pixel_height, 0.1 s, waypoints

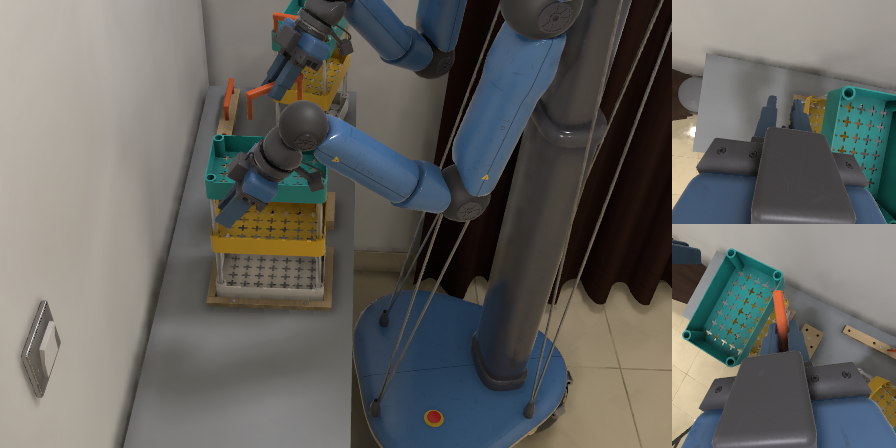R -89 893 1264, -52 77 -37, -59 -1 81, 16. L -151 950 996, -56 83 1, 2 0 100, 22. Base. Camera 1264, 2 70 72, 100 -3 0

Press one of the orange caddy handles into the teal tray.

R277091378499489500485 L226211314 B500500500
